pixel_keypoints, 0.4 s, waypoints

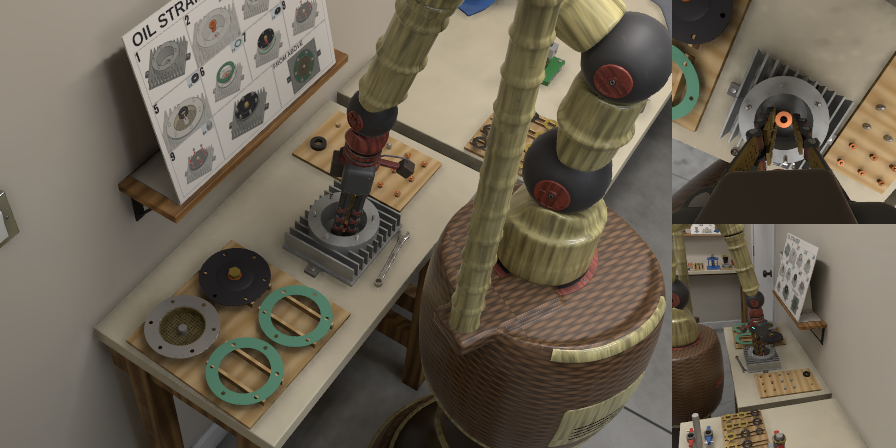R 17 -7 1676, -15 63 76, 8 -76 64, 26. Camera 1329, 3 -64 -77

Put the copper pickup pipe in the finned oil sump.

R519430501506512499509478503
